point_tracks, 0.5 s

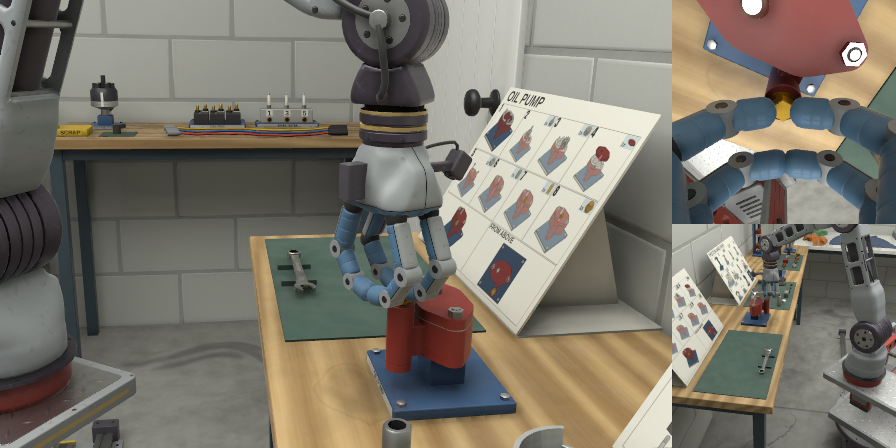R 48 72 651, -1 96 26, 57 22 -79, 7, tips 19 -12 131, 18 12 131, -18 6 129, -18 -5 129. Camera 343, 2 -96 -26
0: (390.7, 173.4, 0.619)
1: (377.3, 294.9, 0.662)
2: (395.6, 304.0, 0.640)
3: (0.019, -0.012, 0.131)
4: (0.018, 0.012, 0.131)
5: (-0.018, 0.006, 0.129)
6: (-0.018, -0.005, 0.129)

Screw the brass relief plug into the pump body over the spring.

0: (386.7, 169.7, 0.637)
1: (386.4, 289.3, 0.677)
2: (379.1, 296.0, 0.659)
3: (0.019, -0.006, 0.127)
4: (0.018, 0.001, 0.124)
5: (-0.018, 0.000, 0.125)
6: (-0.018, 0.002, 0.125)
